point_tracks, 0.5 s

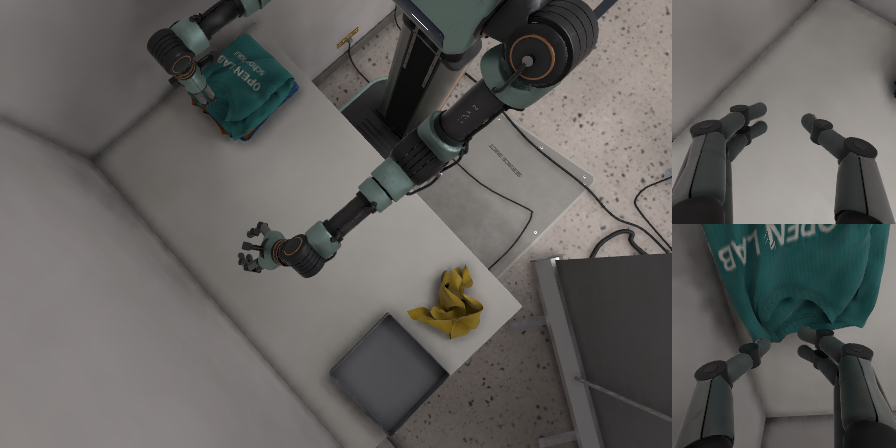R -345 -344 1219, 0 6 100, 60 80 -4, 30, tips 0 -24 145, 12 23 146, -12 23 147. L -214 54 1168, -63 -5 77, 21 -97 10, 38, tips 0 28 146, 12 -27 146, -12 -27 147. Base. Camera 1322, 0 -10 -99
0: (186.6, 71.7, 1.099)
1: (195.4, 81.6, 1.220)
2: (206.6, 96.7, 1.217)
3: (0.000, -0.024, 0.145)
4: (0.012, 0.023, 0.146)
5: (-0.012, 0.023, 0.147)
10: (273.8, 249.8, 1.075)
11: (250.7, 233.6, 1.171)
12: (245.4, 256.5, 1.165)
13: (0.000, 0.028, 0.146)
14: (0.012, -0.027, 0.146)
15: (-0.012, -0.027, 0.147)
base: (0.000, 0.000, 0.000)

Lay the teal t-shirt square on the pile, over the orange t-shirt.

0: (207.6, 87.0, 1.093)
1: (219.4, 94.8, 1.215)
2: (228.3, 111.4, 1.211)
4: (0.012, 0.023, 0.147)
10: (273.9, 249.9, 1.075)
11: (250.8, 233.6, 1.171)
12: (245.5, 256.7, 1.165)
